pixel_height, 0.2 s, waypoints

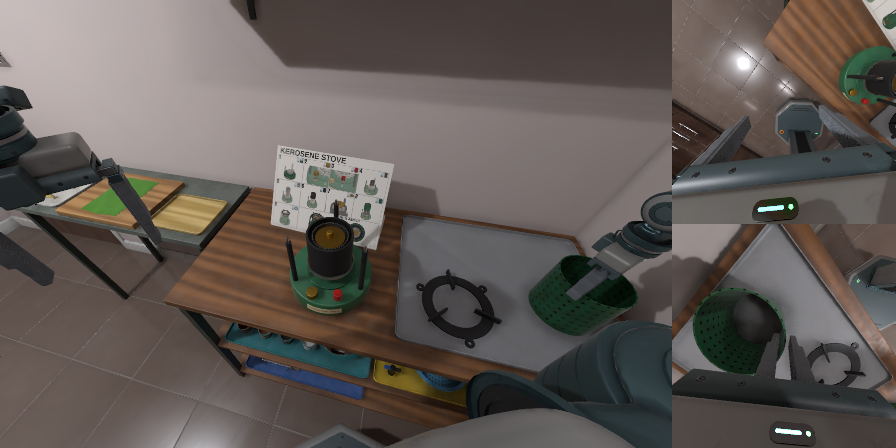R 583 536 319, 0 100 0, -90 -1 -43, 19. L -352 293 240, 0 100 0, 84 0 55, 128. Base. Camera 690, 0 70 72, 100 0 0

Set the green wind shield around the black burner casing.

R575292147500500500500 L101252396 B500500500
